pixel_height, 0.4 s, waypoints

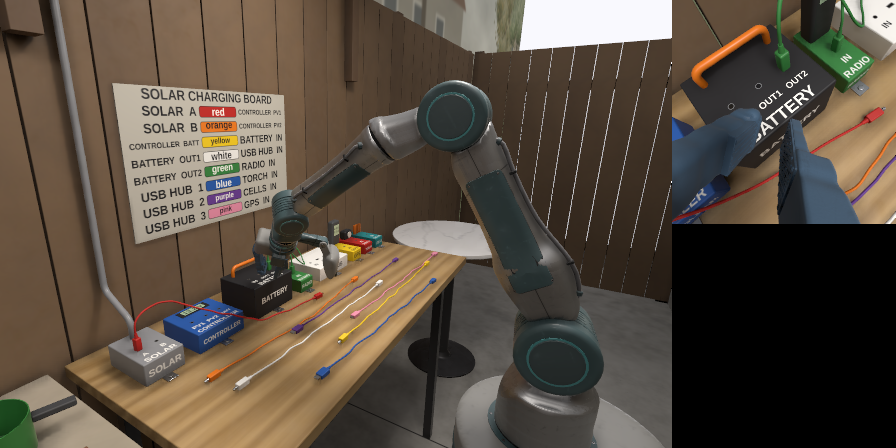R -159 388 930, -25 77 58, 96 26 7, 21. Base. Camera 513, 0 27 96, 100 0 0

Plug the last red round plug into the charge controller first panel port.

R313260121468539507500 B500500500
